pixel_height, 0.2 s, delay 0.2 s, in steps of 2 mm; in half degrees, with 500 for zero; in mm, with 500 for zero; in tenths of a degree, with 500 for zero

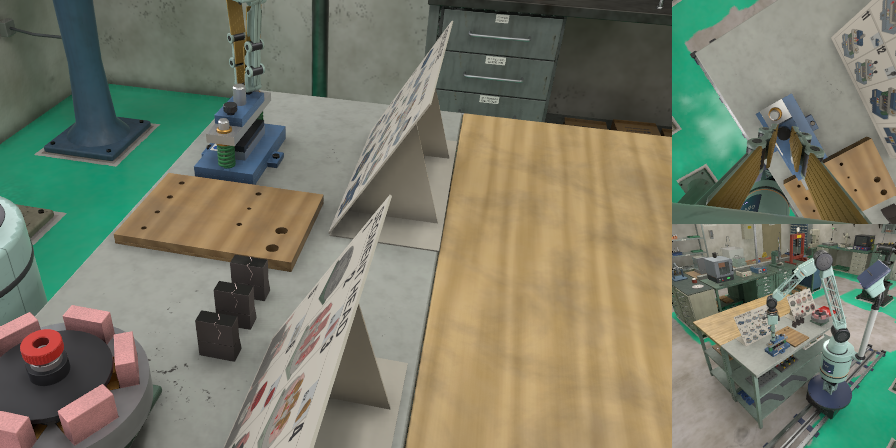R -167 506 1277, 0 100 0, 63 0 -78, 25. Base. Camera 1515, 1 56 83, 100 -2 0

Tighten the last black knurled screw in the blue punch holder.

R246075505500575500490
